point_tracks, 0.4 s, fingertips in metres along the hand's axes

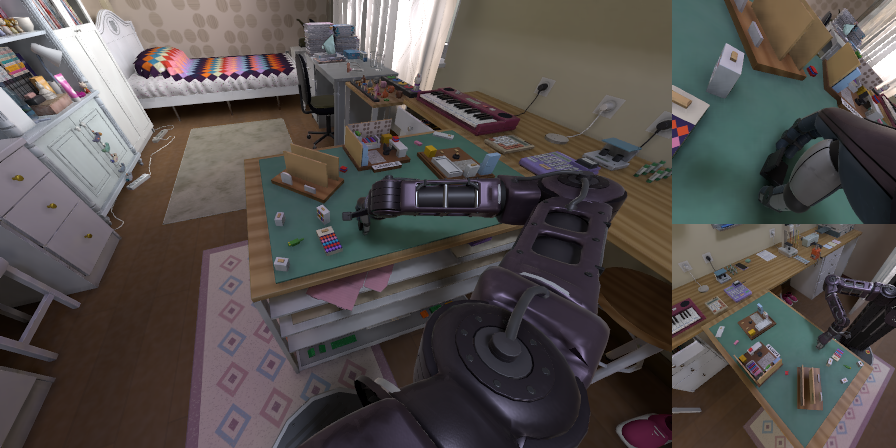R 75 0 621, 0 67 74, -13 -73 67, 40, tips 13 13 104, 20 66 105, 5 66 105, -8 34 55, -18 33 50. Base. Head -38 46. Camera 469, 0 -69 -72
0: (366.6, 189.2, 0.533)
1: (364.3, 231.4, 0.601)
2: (359.9, 215.5, 0.642)
3 thumb: (0.013, 0.013, 0.104)
4 index: (0.020, 0.066, 0.105)
5 middle: (0.005, 0.066, 0.105)
6 ring: (-0.008, 0.034, 0.055)
7 little: (-0.018, 0.033, 0.050)
base: (0.000, 0.000, 0.000)
head: (-0.665, 0.804)

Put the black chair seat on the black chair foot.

0: (366.4, 189.9, 0.534)
1: (363.4, 228.8, 0.610)
2: (360.6, 218.8, 0.635)
3 thumb: (0.013, 0.018, 0.104)
4 index: (0.020, 0.058, 0.105)
5 middle: (0.005, 0.057, 0.105)
